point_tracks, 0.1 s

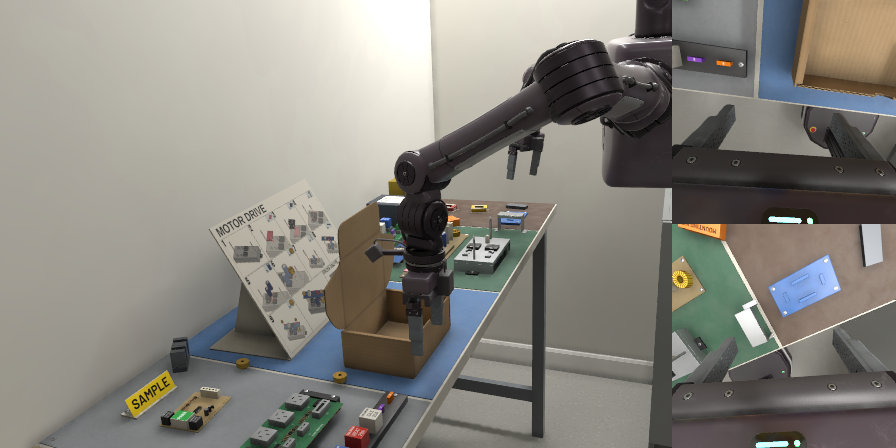R 556 -151 1981, -7 95 30, 75 -15 65, 110. L 158 187 1145, 8 96 28, 40 -29 87, 110. Base. Camera 616, -8 -96 -28
0: (527.4, 132.3, 1.945)
1: (508.6, 174.5, 1.939)
2: (533.3, 170.1, 2.023)
10: (423.8, 266.1, 1.111)
11: (436.9, 315.9, 1.201)
12: (415.7, 348.5, 1.088)
base: (0.000, 0.000, 0.000)

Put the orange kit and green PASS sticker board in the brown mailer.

0: (513.0, 141.3, 1.956)
1: (491.6, 182.5, 1.958)
2: (520.8, 178.7, 2.031)
10: (423.8, 266.2, 1.111)
11: (436.9, 316.0, 1.201)
12: (415.6, 348.6, 1.088)
